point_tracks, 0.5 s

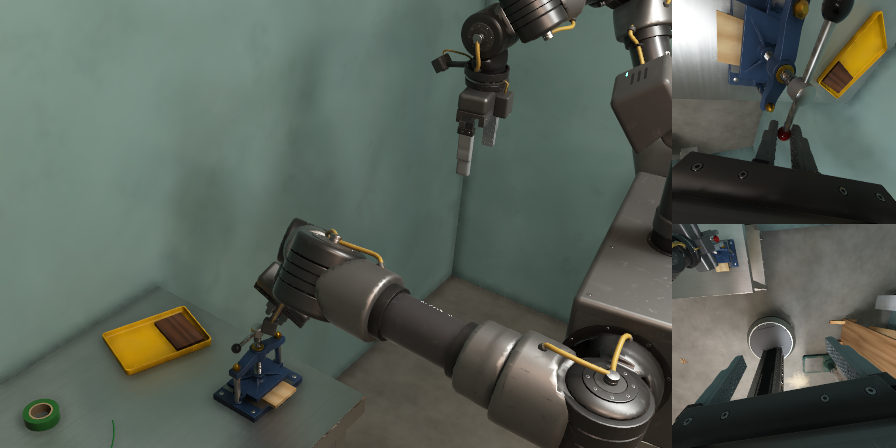R 231 -117 1455, -3 85 53, 46 -46 76, 110. L -107 164 1621, -25 43 87, -75 -65 11, 18. Camera 1907, 3 -85 -53
0: (484.0, 83.7, 1.391)
1: (461.4, 168.0, 1.405)
2: (488.7, 136.4, 1.504)
10: (289.7, 288.4, 1.517)
11: (268.7, 305.8, 1.623)
12: (284.0, 319.5, 1.619)

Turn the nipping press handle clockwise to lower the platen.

0: (484.2, 83.7, 1.391)
1: (461.5, 167.9, 1.405)
2: (488.8, 136.4, 1.504)
10: (294.1, 290.7, 1.510)
11: (276.3, 308.7, 1.617)
12: (287.7, 323.3, 1.609)
